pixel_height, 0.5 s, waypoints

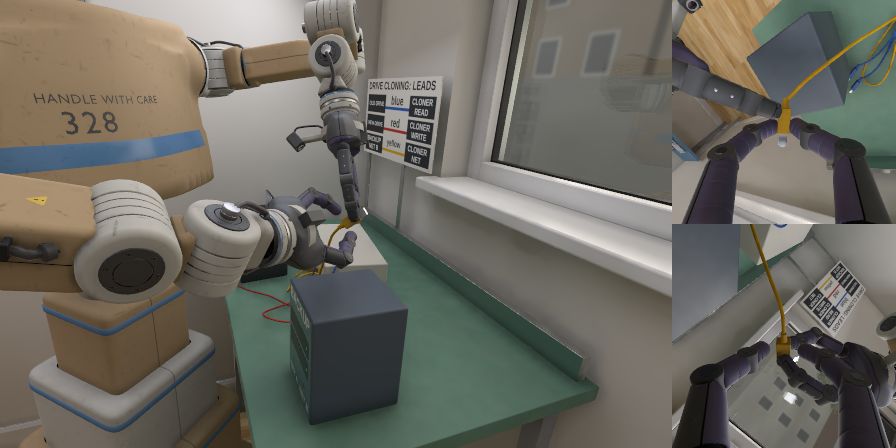R 14 176 511, 50 17 85, -50 -74 45, 27, tips 0 -22 146, 0 22 146. L 32 165 531, 16 88 -45, 16 43 89, 7, tips 0 12 145, 0 -12 146. Base. Camera 446, 1 33 95, 100 -4 0

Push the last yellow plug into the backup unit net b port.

R344222268500500500495t500505500i500496500 L353212281500500500493t500490496i500514494 B500500500
